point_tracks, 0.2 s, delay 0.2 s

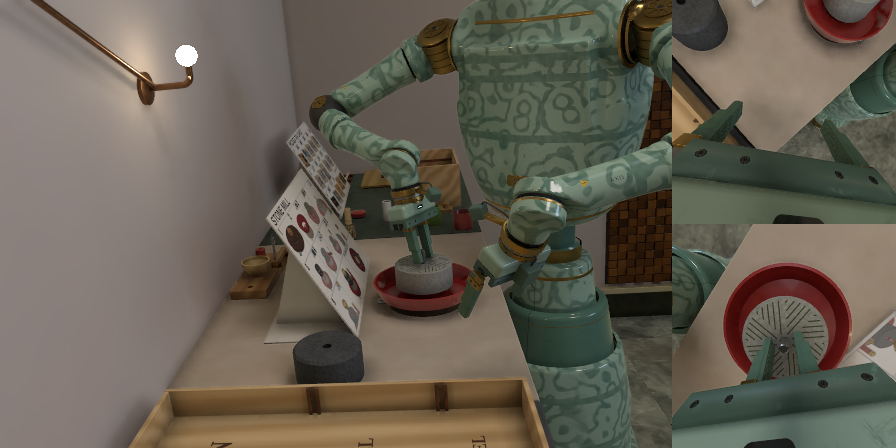R 188 67 1393, 25 96 15, -68 29 -68, 28. L 261 125 1074, -17 73 66, 85 -23 47, 110. Base. Camera 603, -10 -95 -30
0: (408.7, 200.6, 1.375)
1: (428.3, 250.3, 1.409)
2: (415.2, 257.4, 1.376)
10: (517.1, 246.9, 0.995)
11: (519.3, 286.7, 1.105)
12: (462.0, 309.0, 1.044)
base: (0.000, 0.000, 0.000)

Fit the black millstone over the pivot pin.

0: (407.1, 180.7, 1.362)
1: (426.9, 231.4, 1.396)
2: (413.6, 238.1, 1.363)
